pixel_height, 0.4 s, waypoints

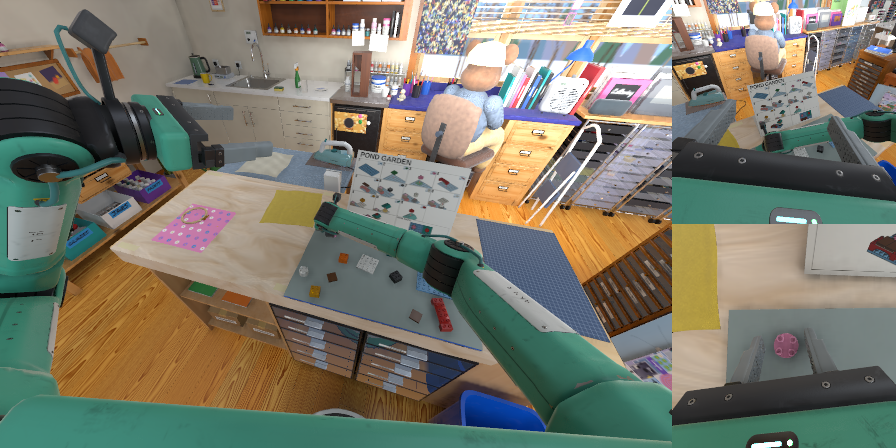R -11 658 634, 7 84 53, 99 0 -11, 48. L -144 145 355, 69 26 68, 66 17 -73, 110. Base. Camera 697, 0 70 71, 100 0 0

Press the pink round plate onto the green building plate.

R332231026500501500500 L242129551500500500500 B500500500
